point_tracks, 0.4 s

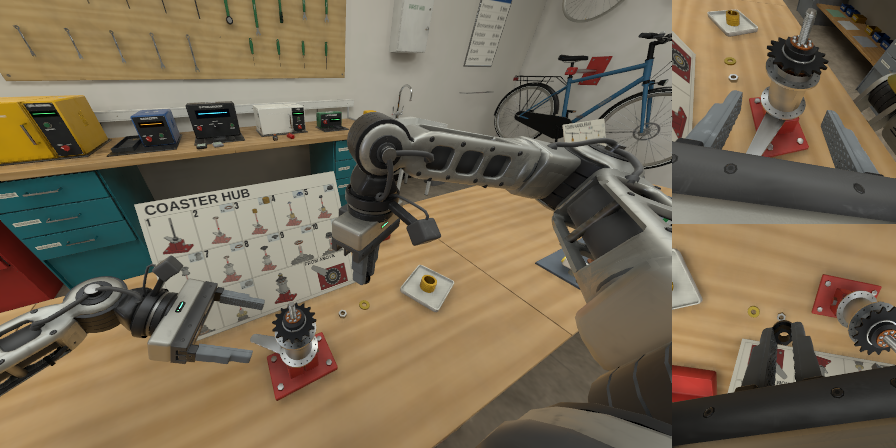R 47 80 376, 0 83 56, -65 43 -63, 16. L -142 172 372, 93 28 25, 6 56 -83, 80. Base. Camera 475, 0 -83 -56
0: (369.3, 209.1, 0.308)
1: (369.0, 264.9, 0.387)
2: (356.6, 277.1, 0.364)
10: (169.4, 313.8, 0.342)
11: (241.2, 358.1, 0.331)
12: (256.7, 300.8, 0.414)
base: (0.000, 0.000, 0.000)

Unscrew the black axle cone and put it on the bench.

0: (385.9, 247.3, 0.371)
1: (382.0, 292.1, 0.443)
2: (373.8, 296.4, 0.434)
10: (169.4, 313.7, 0.342)
11: (241.2, 358.1, 0.331)
12: (256.8, 300.8, 0.414)
